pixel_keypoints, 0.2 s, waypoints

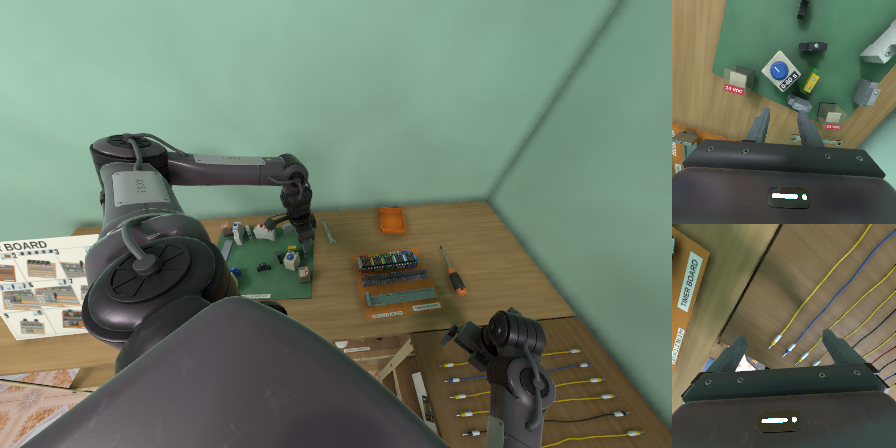R 334 342 572, 0 67 74, 73 51 -46, 110. L -107 65 756, 0 66 75, -40 -69 61, 40. Base. Head 43 48. Camera 714, 0 -67 -75

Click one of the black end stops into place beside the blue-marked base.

R653680499605670500655729500 L446491501451518501454537500 B500500500 E499500
